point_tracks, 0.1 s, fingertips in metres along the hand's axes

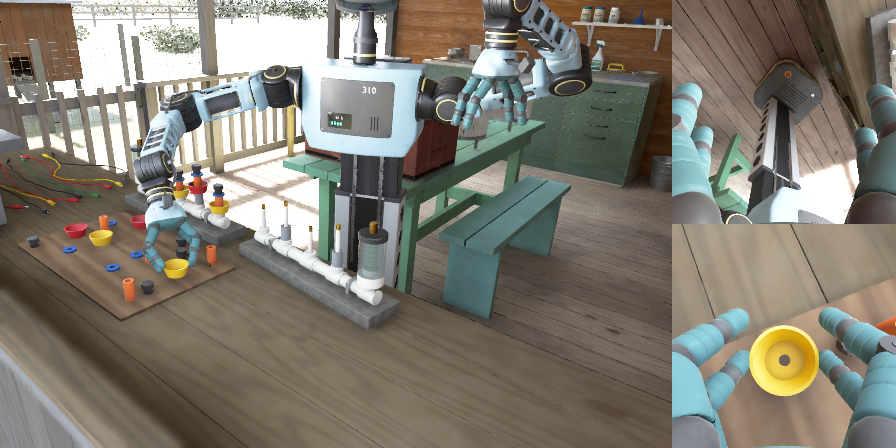R -341 81 1096, 29 93 -21, -88 17 -45, 48, tips 18 -32 131, 19 32 131, -19 33 131, -19 -34 132. L 305 -208 1020, -3 92 40, -93 13 -35, 112, tips 19 66 131, 19 -66 131, -19 -66 131, -19 66 131. Base. Camera 1465, 3 -92 -40
0: (162.7, 208.9, 1.122)
1: (191.2, 257.6, 1.111)
2: (158.8, 264.2, 1.081)
3 thumb: (0.018, -0.032, 0.131)
4 index: (0.019, 0.032, 0.131)
5 middle: (-0.019, 0.033, 0.131)
6 ring: (-0.019, -0.034, 0.132)
10: (497.8, 54.9, 0.972)
11: (460.7, 120.1, 0.996)
12: (515.1, 116.4, 1.043)
13 thumb: (0.019, 0.066, 0.131)
14 index: (0.019, -0.066, 0.131)
15 middle: (-0.019, -0.066, 0.131)
16 ring: (-0.019, 0.066, 0.131)
base: (0.000, 0.000, 0.000)

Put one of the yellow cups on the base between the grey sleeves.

0: (162.5, 204.9, 1.118)
1: (191.4, 253.7, 1.108)
2: (158.3, 260.4, 1.077)
3 thumb: (0.018, -0.033, 0.131)
4 index: (0.019, 0.033, 0.131)
5 middle: (-0.019, 0.033, 0.132)
6 ring: (-0.019, -0.033, 0.132)
